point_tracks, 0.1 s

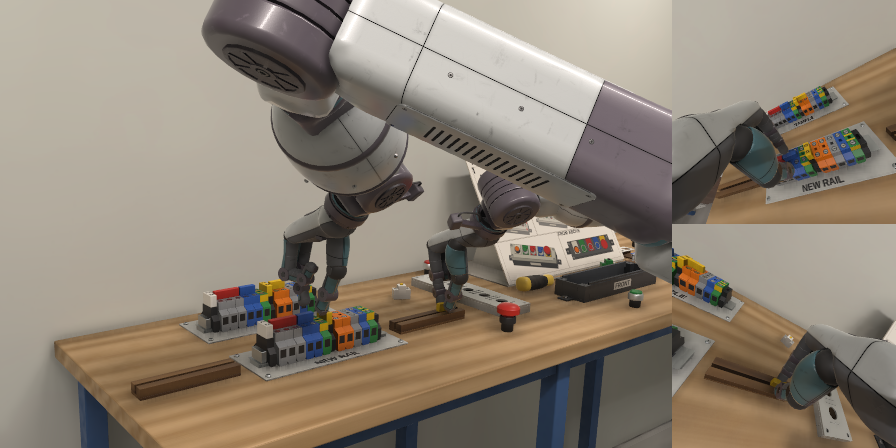R 200 136 1382, -5 96 28, -42 -27 87, 0, tips 22 43 153, 25 66 155, 9 56 79. L -36 114 1170, -7 96 26, 73 23 -64, 7, tips 21 -38 153, 24 -78 155, 9 -54 93. Camera 451, 2 -98 -20
0: (450.9, 234.6, 1.348)
1: (447.6, 299.6, 1.373)
2: (441.7, 295.6, 1.390)
3: (0.022, 0.043, 0.153)
4: (0.025, 0.066, 0.155)
5: (0.009, 0.056, 0.079)
10: (316.8, 222.2, 1.138)
11: (317.8, 299.8, 1.161)
12: (305.2, 294.5, 1.178)
13: (0.021, -0.038, 0.153)
14: (0.024, -0.078, 0.155)
15: (0.009, -0.054, 0.093)

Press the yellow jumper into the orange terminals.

0: (451.3, 222.1, 1.343)
1: (448.0, 287.5, 1.367)
2: (442.0, 283.7, 1.385)
3: (0.025, 0.060, 0.148)
4: (0.028, 0.049, 0.148)
10: (307.7, 222.7, 1.119)
11: (309.6, 301.6, 1.141)
12: (296.8, 296.4, 1.159)
13: (0.022, -0.038, 0.153)
14: (0.024, -0.077, 0.155)
